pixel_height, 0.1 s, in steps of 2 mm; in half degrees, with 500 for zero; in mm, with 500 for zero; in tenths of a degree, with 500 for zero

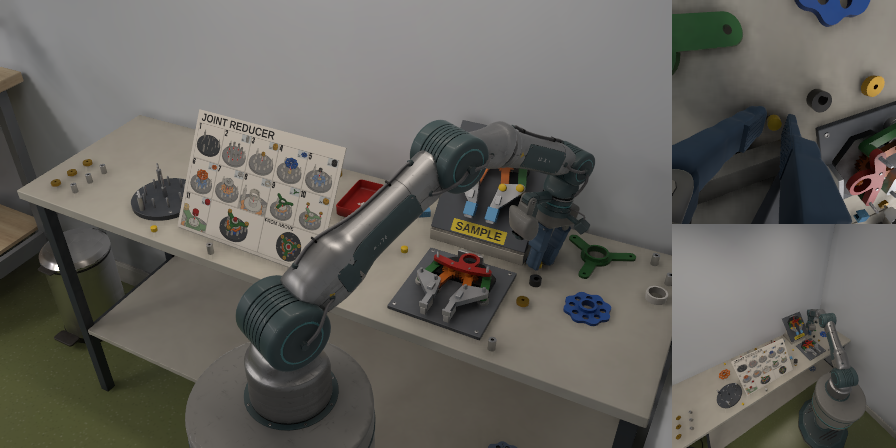R 400 1044 1257, -21 97 -12, -84 -24 -48, 23. Base. Camera 1911, -3 59 81, 100 5 0

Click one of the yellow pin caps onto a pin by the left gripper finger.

R534263431500500500500 B500500500
